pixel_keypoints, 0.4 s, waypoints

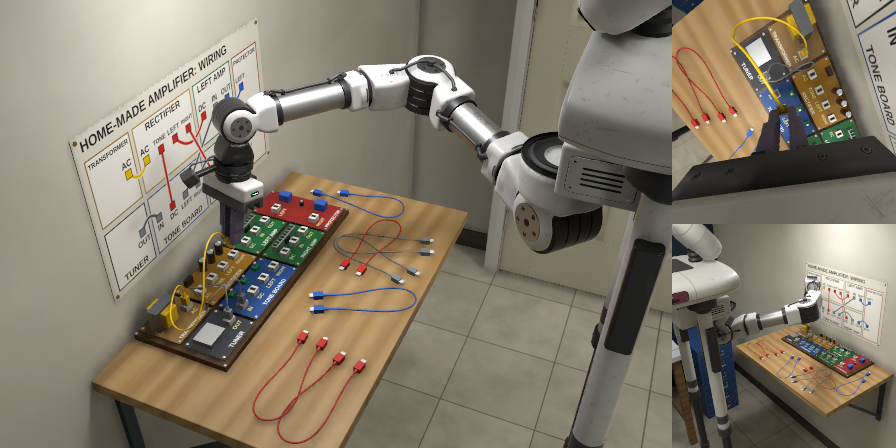R -193 21 1305, -10 88 47, -76 -37 54, 13. Base. Camera 959, -3 -80 -59

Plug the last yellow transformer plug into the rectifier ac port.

R378453574370545546361541538
